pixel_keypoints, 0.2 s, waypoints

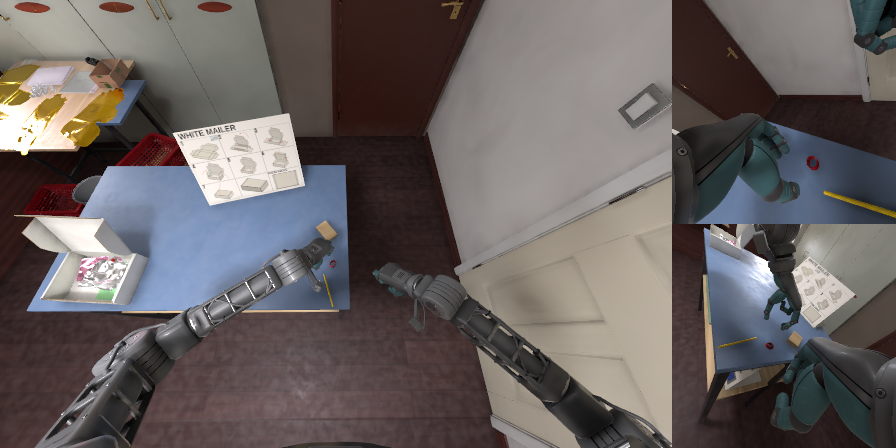R 155 191 702, 0 44 90, -71 -64 31, 8, tips 17 29 106, 18 61 108, 6 43 73, -10 40 66. L -47 122 778, -1 43 90, -54 76 -37, 44, tips 15 -17 125, 23 -76 125, 6 -76 125, -10 -40 66. Base. Head 0 64. Camera 1622, 0 -44 -90

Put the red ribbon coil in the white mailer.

R557576500551592502546585498t500504500i499500500m501501501r500501501 L489529508483560505496536509t500500500i500499500m500499500r500500500 B500500500 E499500
